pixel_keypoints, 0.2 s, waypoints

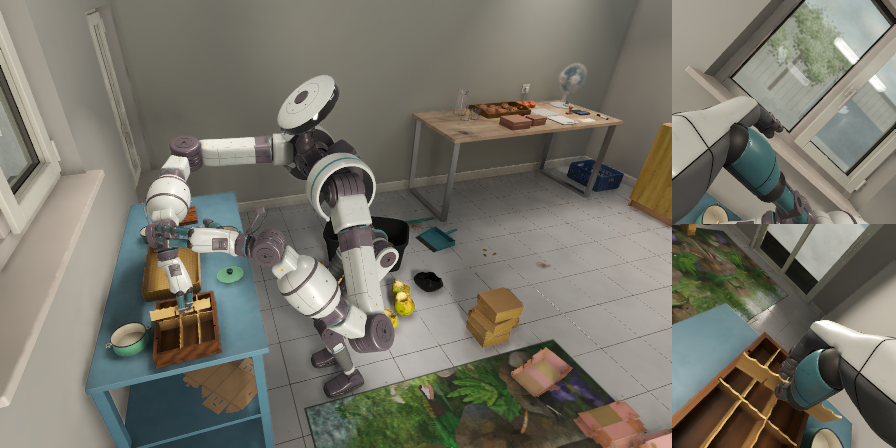R -509 272 1355, -9 84 54, 49 51 -71, 0, tips 22 49 152, 29 67 154, 6 66 154. L -424 8 1132, -77 -25 59, 64 -18 75, 119, tips 21 14 152, 30 -130 154, 6 -130 154. Base. Camera 1078, 1 -85 -52

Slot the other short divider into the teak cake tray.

R344596483350633486351640485t504519493i500487495m501492496 L374520500371496500326510500t500500500 B500500500
